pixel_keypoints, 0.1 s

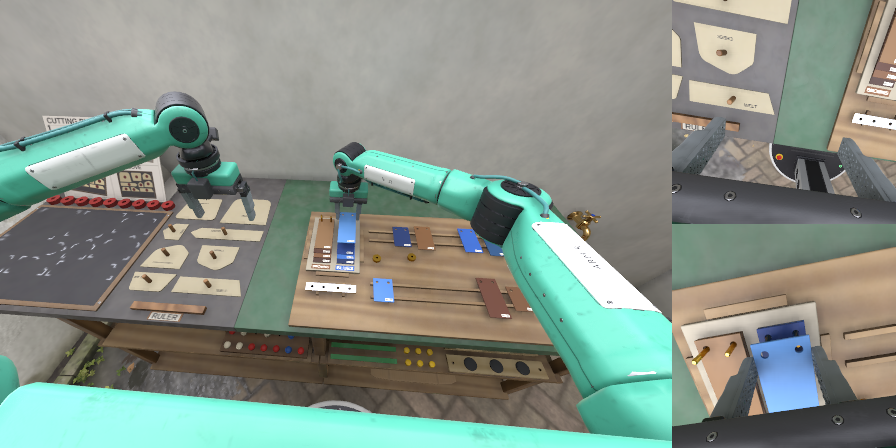R 38 -28 785, 0 69 73, 100 5 -5, 53. L -250 -25 542, 0 69 72, 100 5 -5, 110. Base. Camera 1449, 0 -69 -72

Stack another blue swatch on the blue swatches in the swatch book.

R512444505502486504520488505 L368414500 B500500500
